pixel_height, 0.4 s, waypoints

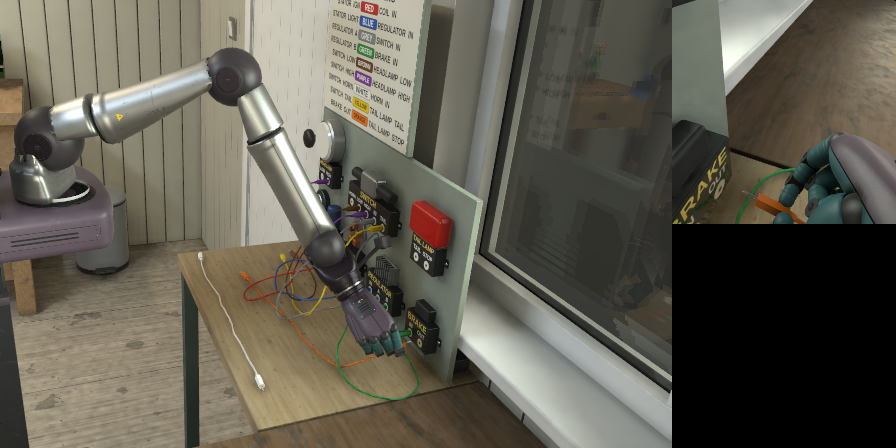R 162 694 1042, 43 88 18, 38 1 -92, 0, tips 16 35 106, 18 55 110, 6 45 62, -10 43 56, -22 42 50. Base. Camera 742, 3 39 92, 100 -7 0

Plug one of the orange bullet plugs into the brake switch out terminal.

R395352043500499500500t501506497i501492495m500500500r500500500l500500500 B500500500
